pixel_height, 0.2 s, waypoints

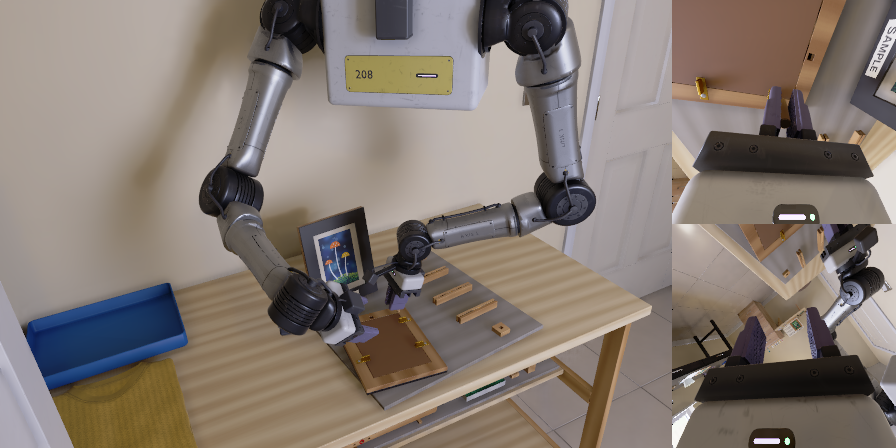R 6 610 764, 57 63 53, -26 -47 84, 52. L 91 770 1022, -24 97 2, -35 -11 93, 11. Base. Camera 854, -3 47 88, 100 7 0

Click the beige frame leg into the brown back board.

R360318244 L378301081504503499489 B500500500
